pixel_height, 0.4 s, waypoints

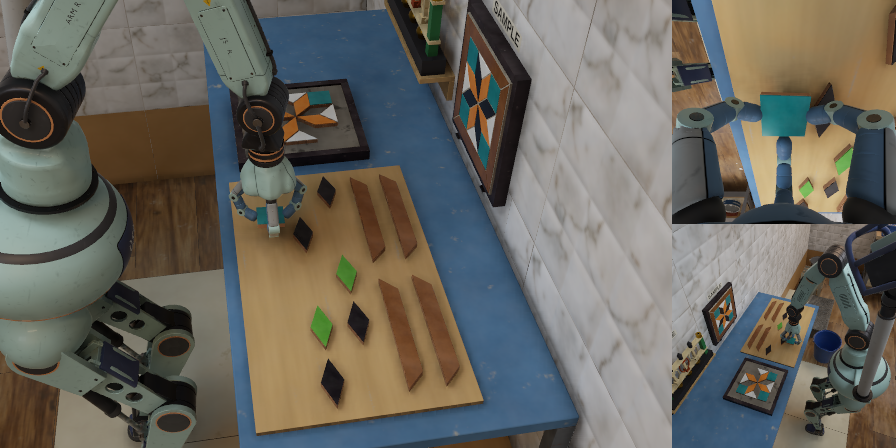R -107 959 1011, 0 100 0, 94 0 -34, 42, tips 0 -33 134, 27 19 134, -18 10 129. Base. Camera 1003, 1 69 73, 100 -1 0

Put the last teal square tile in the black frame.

R304165054500496500485t500510496i494487495m501500500 B500500500
